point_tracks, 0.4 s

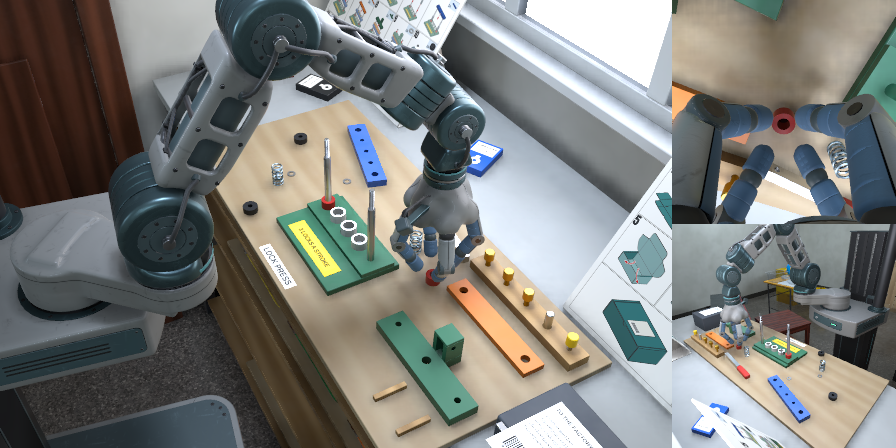R 153 55 1101, 1 75 66, -11 -65 75, 34, tips 0 -26 157, 27 0 158, 0 26 158, -26 0 157. Base. Camera 826, -2 -75 -66
0: (440.5, 198.5, 1.022)
1: (437.6, 271.1, 1.081)
2: (430.2, 247.1, 1.121)
3: (0.000, -0.026, 0.157)
4: (0.027, 0.000, 0.158)
5: (0.000, 0.026, 0.158)
6: (-0.026, 0.000, 0.157)
base: (0.000, 0.000, 0.000)

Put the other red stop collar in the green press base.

0: (438.9, 206.5, 1.032)
1: (436.1, 278.0, 1.090)
2: (429.2, 254.0, 1.131)
4: (0.027, 0.000, 0.157)
5: (0.000, 0.027, 0.158)
